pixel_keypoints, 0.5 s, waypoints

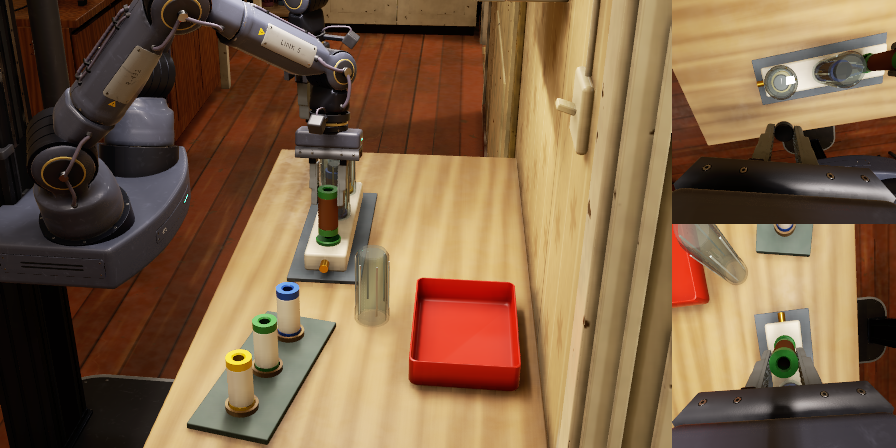R -14 -46 1643, -2 96 28, -99 -6 14, 34. L -52 -220 1805, 1 89 46, -38 43 -82, 26. Base. Camera 839, -1 -89 -46

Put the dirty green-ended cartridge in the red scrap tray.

R500352493495455496487449499 L470237500470330506474325494 B500500500
